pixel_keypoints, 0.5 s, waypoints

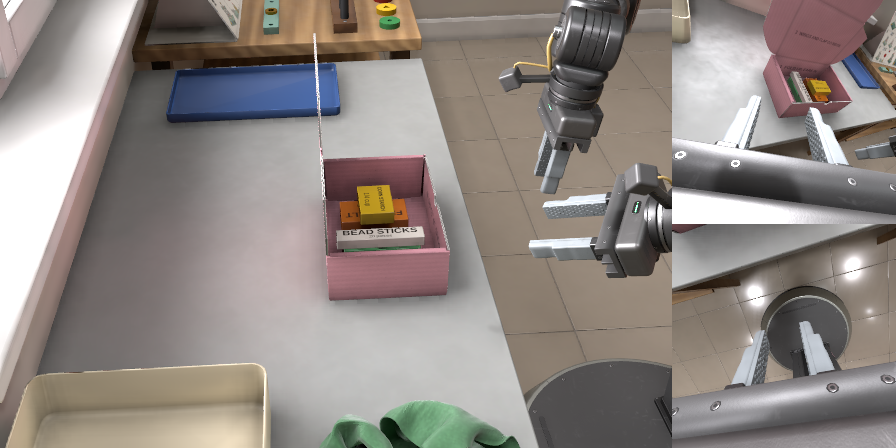R 296 -67 1237, -13 81 57, -1 -58 82, 35. L 240 6 992, -78 6 62, 40 -72 57, 50. Base. Camera 775, -3 -82 -58

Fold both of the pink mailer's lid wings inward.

R701280535679412511661384522 L754488516663471517644532514 B500500500
